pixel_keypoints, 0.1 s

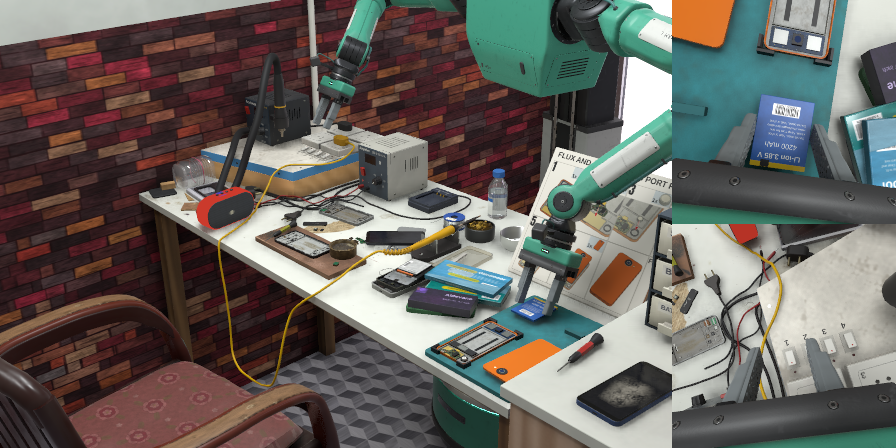R -37 -280 2336, -39 91 12, -51 -32 80, 45. L 392 156 1680, -30 95 13, -62 -29 72, 57. Base. Camera 872, -4 -91 -40

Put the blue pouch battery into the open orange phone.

R503287500492351500480343500 L716523497682600495709619498 B500500500
